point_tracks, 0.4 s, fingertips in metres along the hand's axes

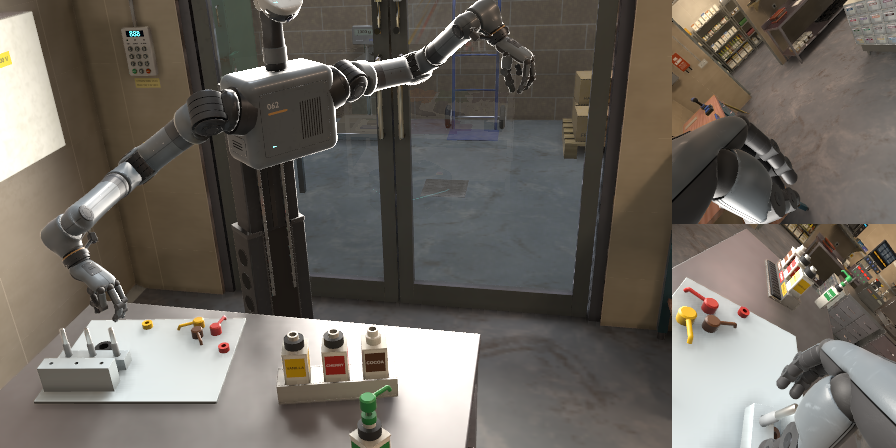R -562 215 1711, 3 94 35, 87 15 -48, 55, tips 16 11 123, 27 82 125, 6 82 125, -13 40 67. L 499 -378 1919, 7 90 44, -87 -16 46, 5, tips 17 -36 124, 24 -57 125, 6 -57 125, -13 -40 67. Base. Camera 1906, -7 -90 -43
0: (99.8, 265.5, 1.669)
1: (96.6, 306.9, 1.729)
2: (118.1, 313.1, 1.693)
3 thumb: (0.016, 0.011, 0.123)
4 index: (0.027, 0.082, 0.125)
5 middle: (0.006, 0.082, 0.125)
6 ring: (-0.013, 0.040, 0.067)
10: (517.5, 42.7, 1.867)
11: (511.1, 86.2, 1.925)
12: (520.0, 86.8, 1.913)
13 thumb: (0.017, -0.036, 0.124)
14 index: (0.024, -0.057, 0.125)
15 middle: (0.006, -0.057, 0.125)
16 ring: (-0.013, -0.040, 0.067)
base: (0.000, 0.000, 0.000)

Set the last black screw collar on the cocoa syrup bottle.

0: (91.0, 281.7, 1.705)
1: (85.9, 324.3, 1.754)
2: (112.6, 326.0, 1.738)
4 index: (0.026, 0.082, 0.125)
6 ring: (-0.013, 0.040, 0.066)
10: (517.6, 42.7, 1.866)
11: (511.2, 86.3, 1.925)
12: (520.1, 86.9, 1.913)
15 middle: (0.006, -0.058, 0.125)
16 ring: (-0.013, -0.041, 0.067)
